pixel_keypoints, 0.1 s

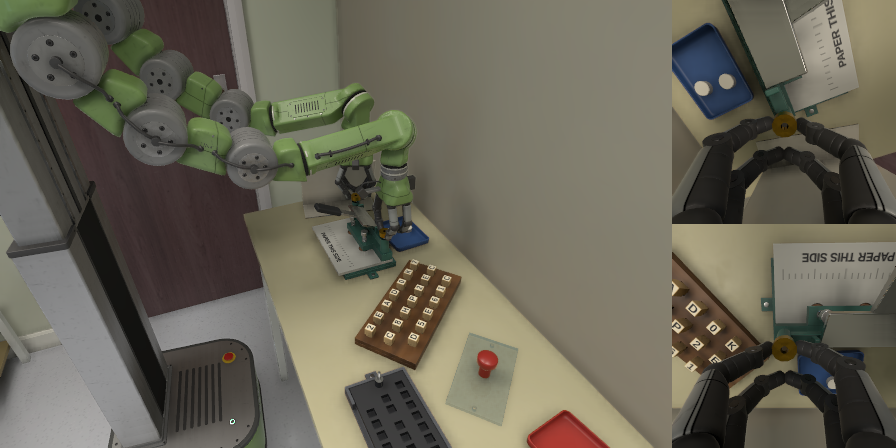R 135 14 1049, 4 83 56, -36 -51 78, 20, tips 18 -17 146, 18 19 147, -18 7 143, -18 -5 143. L 56 -89 1206, 4 83 56, -100 0 7, 22, tips 18 19 147, 18 -19 147, -18 -6 143, -18 7 143. Base. Camera 1514, -4 -82 -57

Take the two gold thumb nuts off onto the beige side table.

R553440506556508514548502498t500512495i500481493m500495498r500505498 L516392499513452496521449503t500487495i498517494m500506497r500495498 B500500500
